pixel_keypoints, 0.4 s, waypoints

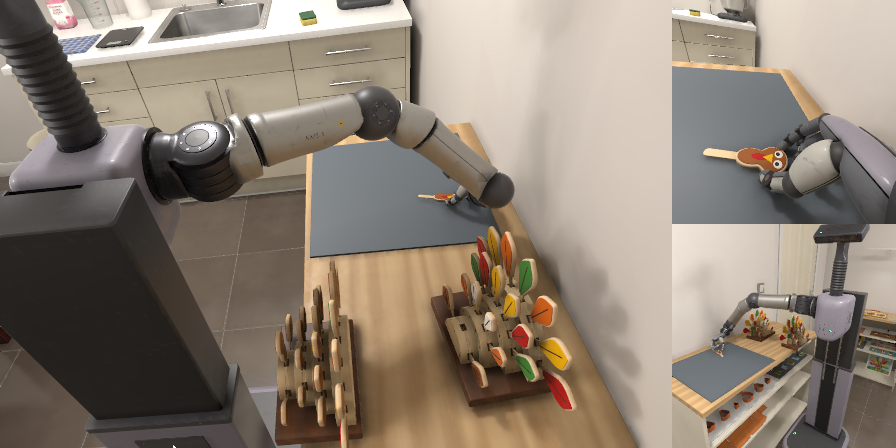R 279 -64 1065, -42 38 82, 57 -59 57, 18, tips 13 18 104, 13 60 105, 6 37 57, -9 34 51. Base. Camera 712, -11 -74 -67

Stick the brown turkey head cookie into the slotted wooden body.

R651419496614459500618451492t500505499i500495499m500501497r500501498 B500500500
